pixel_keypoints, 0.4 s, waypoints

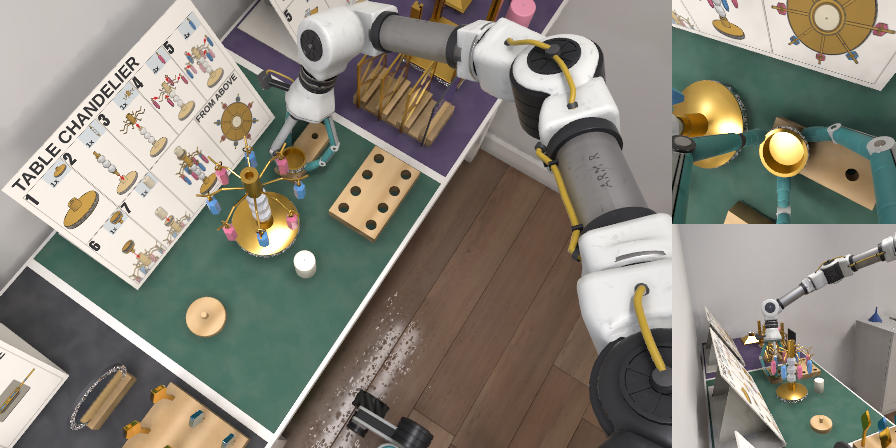R -81 -118 1150, -24 54 80, 66 -52 55, 44, tips 0 -27 199, 25 14 199, -25 14 199. Base. Camera 1078, -1 -34 -94

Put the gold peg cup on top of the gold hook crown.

R468332485446408490464390483t500516496i478488493m521488493 B500500500
